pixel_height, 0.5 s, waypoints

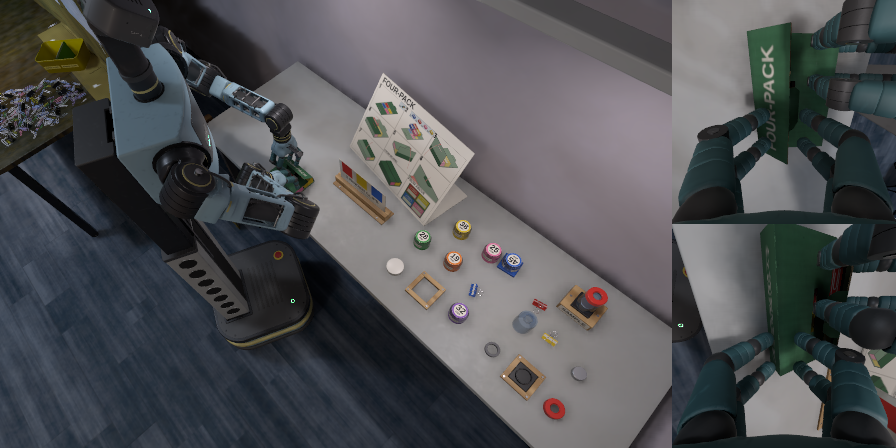R -255 1203 816, 39 85 36, 62 -53 58, 20, tips 19 -18 131, 19 18 131, -19 18 131, -19 -18 131. L -264 1179 902, -5 100 -5, -73 -7 -68, 30, tips 18 23 131, 19 -23 131, -19 -23 131, -19 23 131. Base. Camera 1233, -7 87 48, 100 8 0

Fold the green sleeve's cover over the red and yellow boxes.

R289187027499500500498t500500500i500497500m500497500r500500500 L287163052500500500501t500499500i500500500m500500500r500500500 B500500500
